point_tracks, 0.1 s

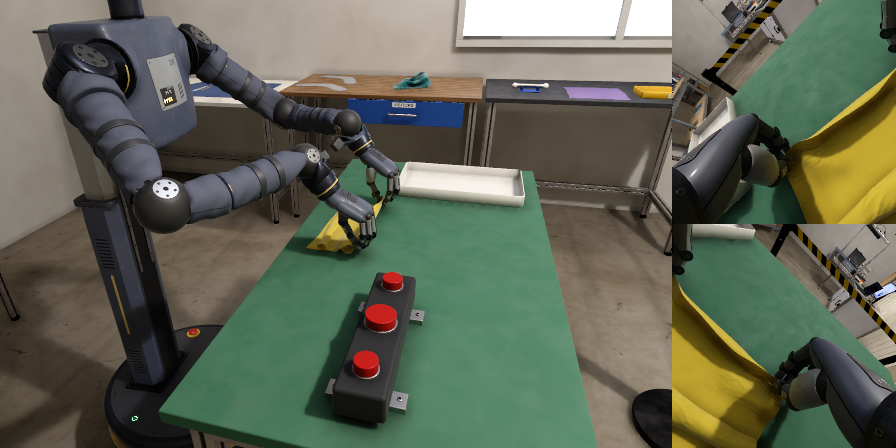R 48 39 1049, 4 89 46, 99 4 -16, 0, tips 16 42 122, 21 57 125, 4 55 124, -12 52 122, -28 54 109. L 123 -66 1244, 4 89 45, -89 -18 42, 0, tips 17 -42 122, 21 -56 125, 4 -55 124, -12 -53 122, -28 -55 109. Base. Camera 542, -3 -89 -46
0: (355.1, 191.6, 0.994)
1: (351.7, 239.8, 1.051)
2: (360.4, 240.2, 1.048)
3: (0.016, 0.042, 0.122)
4: (0.021, 0.057, 0.125)
5: (0.004, 0.055, 0.124)
6: (-0.012, 0.052, 0.122)
7: (-0.028, 0.054, 0.109)
10: (381.0, 156.1, 1.190)
11: (377.2, 198.1, 1.248)
12: (384.1, 199.2, 1.240)
13: (0.017, -0.042, 0.122)
14: (0.021, -0.056, 0.125)
15: (0.004, -0.055, 0.124)
16: (-0.012, -0.053, 0.122)
17: (-0.028, -0.055, 0.109)
base: (0.000, 0.000, 0.000)

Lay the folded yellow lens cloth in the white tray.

0: (344.0, 179.0, 0.988)
1: (342.1, 228.4, 1.044)
2: (350.9, 228.4, 1.042)
3: (0.018, 0.061, 0.113)
4: (0.020, 0.042, 0.120)
5: (0.005, 0.049, 0.121)
6: (-0.012, 0.050, 0.122)
7: (-0.027, 0.053, 0.109)
10: (372.3, 145.3, 1.185)
11: (369.6, 188.1, 1.243)
12: (376.3, 189.2, 1.233)
13: (0.018, -0.062, 0.113)
14: (0.020, -0.042, 0.119)
15: (0.005, -0.047, 0.121)
16: (-0.012, -0.051, 0.122)
17: (-0.028, -0.053, 0.109)
